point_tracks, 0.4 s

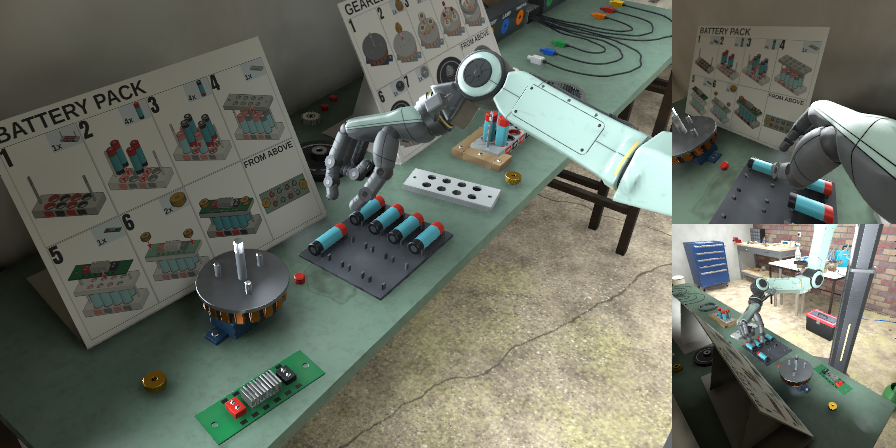R 16 -44 1005, -39 90 19, -77 -43 47, 11, tips 20 35 149, 20 78 150, 8 52 89, -13 48 79. Base. Camera 642, -1 -80 -60
0: (377.0, 119.8, 0.983)
1: (353.4, 198.2, 0.998)
2: (337.4, 189.9, 1.012)
3: (0.020, 0.035, 0.149)
4: (0.020, 0.078, 0.150)
5: (0.008, 0.052, 0.089)
6: (-0.013, 0.048, 0.079)
base: (0.000, 0.000, 0.000)

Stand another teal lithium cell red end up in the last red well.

0: (375.9, 127.5, 0.987)
1: (351.0, 205.1, 1.000)
2: (335.3, 196.6, 1.015)
3: (0.019, 0.035, 0.149)
